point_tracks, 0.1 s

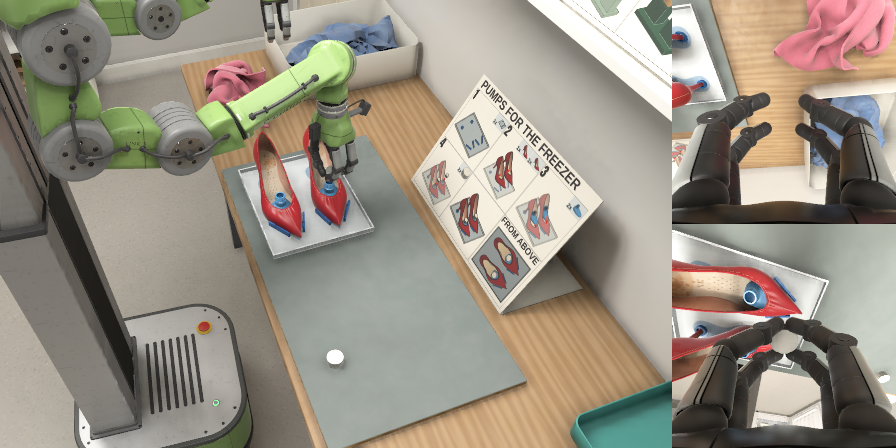R -7 -111 1332, 0 70 71, 61 56 -55, 0, tips 20 -7 146, 18 9 146, -18 9 146, -18 -9 145. L -141 -459 1527, 0 69 72, -23 -70 68, 29, tips 18 22 147, 18 -22 147, -18 -22 147, -18 22 146. Base. Camera 1041, 0 -69 -72
0: (331.5, 121.9, 1.246)
1: (328.8, 166.6, 1.337)
2: (334.8, 171.7, 1.326)
3: (0.020, -0.007, 0.146)
4: (0.018, 0.009, 0.146)
5: (-0.018, 0.009, 0.146)
6: (-0.018, -0.009, 0.145)
10: (271.8, -18.8, 1.441)
11: (273.9, 24.8, 1.544)
12: (277.3, 35.1, 1.511)
13: (0.018, 0.022, 0.147)
14: (0.018, -0.022, 0.147)
15: (-0.018, -0.022, 0.147)
16: (-0.018, 0.022, 0.146)
base: (0.000, 0.000, 0.000)

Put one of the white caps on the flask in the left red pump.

0: (329.1, 108.8, 1.280)
1: (326.3, 152.9, 1.372)
2: (332.7, 157.3, 1.362)
3: (0.019, -0.001, 0.143)
4: (0.018, 0.000, 0.142)
5: (-0.018, 0.001, 0.142)
6: (-0.018, -0.001, 0.142)
10: (271.9, -18.8, 1.441)
11: (273.9, 24.8, 1.544)
12: (277.3, 35.1, 1.511)
13: (0.018, 0.023, 0.147)
14: (0.018, -0.023, 0.147)
